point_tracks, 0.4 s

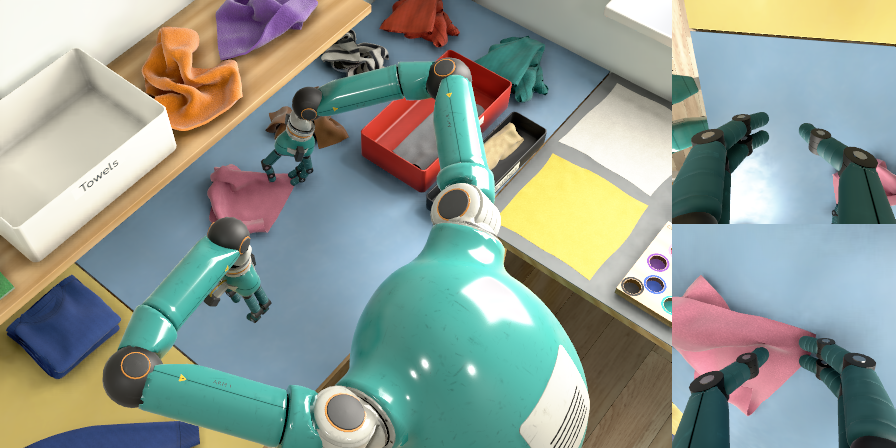R -122 -110 2019, -28 62 73, 93 -3 37, 33, tips 0 -25 145, 12 24 147, -12 24 146. L -177 156 1696, 3 56 83, -76 -52 38, 33, tips 0 25 146, 12 -25 147, -12 -24 147. Base. Camera 1614, -4 -57 -82
0: (294.9, 139.9, 1.931)
1: (271.4, 175.7, 2.009)
2: (293.0, 175.5, 2.029)
3: (0.000, -0.025, 0.145)
4: (0.012, 0.024, 0.147)
5: (-0.012, 0.024, 0.146)
10: (236.1, 271.0, 1.597)
11: (234.2, 295.5, 1.706)
12: (253.8, 310.4, 1.686)
13: (0.000, 0.025, 0.146)
14: (0.012, -0.025, 0.147)
15: (-0.012, -0.024, 0.147)
base: (0.000, 0.000, 0.000)

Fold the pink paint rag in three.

0: (302.6, 144.6, 1.924)
1: (277.7, 178.2, 2.005)
2: (300.6, 179.8, 2.023)
4: (0.012, 0.028, 0.148)
5: (-0.012, 0.025, 0.146)
10: (235.9, 271.0, 1.597)
11: (234.0, 295.5, 1.706)
12: (253.5, 310.4, 1.686)
